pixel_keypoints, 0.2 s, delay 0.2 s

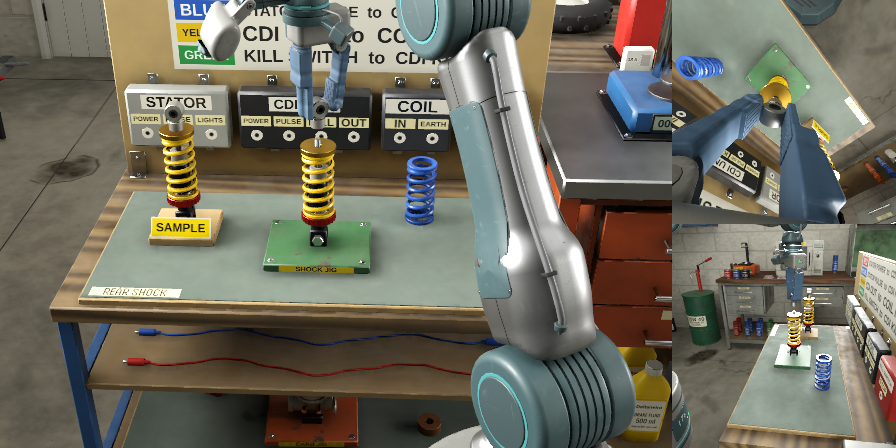R -39 -173 1259, 1 87 50, -89 23 -39, 27. Base. Camera 777, 0 -85 -52

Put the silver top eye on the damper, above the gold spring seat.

R471219504479333500467338508 B500500500
